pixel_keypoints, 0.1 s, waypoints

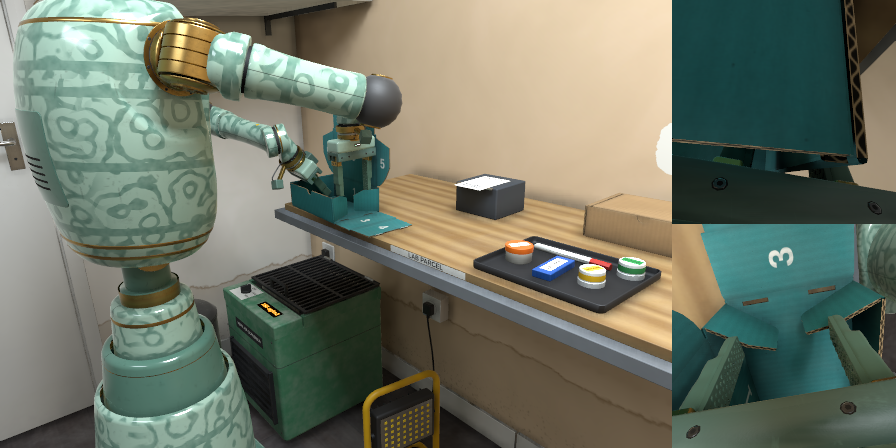R 43 -89 1235, 6 95 30, -82 22 -53, 72. L -39 -97 1417, 55 55 63, -55 -32 77, 34. Base. Camera 396, -5 -95 -31

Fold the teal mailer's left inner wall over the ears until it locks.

R514376501532444502500455499 L459402500481439497491445496 B500500500
